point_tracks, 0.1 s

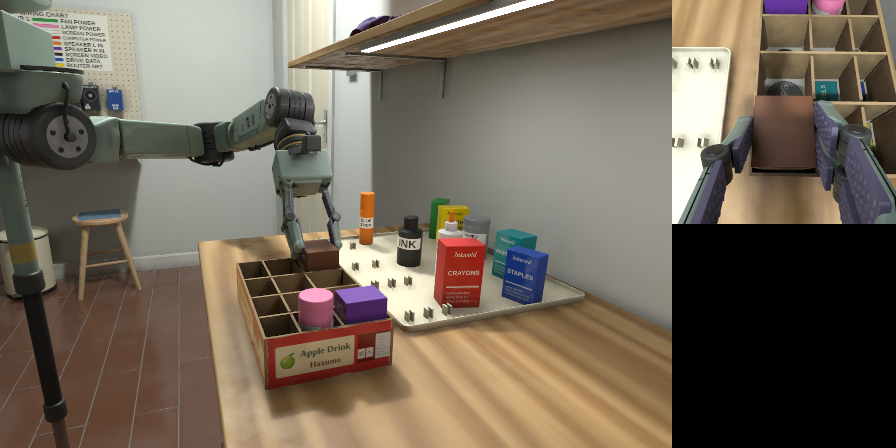R -30 26 634, 21 90 -39, -94 7 -33, 47. Base. Camera 1082, 2 -97 -26
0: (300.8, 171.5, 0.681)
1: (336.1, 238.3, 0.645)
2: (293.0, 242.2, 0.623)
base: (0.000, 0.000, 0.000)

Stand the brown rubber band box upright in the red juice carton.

0: (301.2, 172.0, 0.682)
1: (339.7, 238.5, 0.648)
2: (290.1, 243.0, 0.622)
